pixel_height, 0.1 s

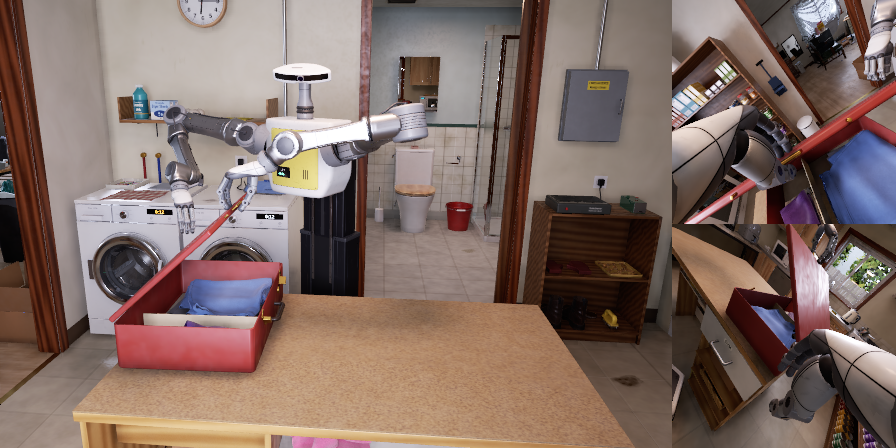R -537 541 1878, 5 99 -13, 36 -14 -92, 44, tips 14 21 134, 25 81 135, 6 81 135, -11 82 132. L -279 348 1451, -23 97 1, 97 23 -5, 19, tips 16 -35 134, 25 -70 136, 7 -70 135, -12 -71 132. Base. Camera 729, 0 27 96, 100 -1 0

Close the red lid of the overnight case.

R188227188500500500501t500500500i500500500r500500500 L236205378501500501502t499503500i500501500m500500500r500500500 B500500500
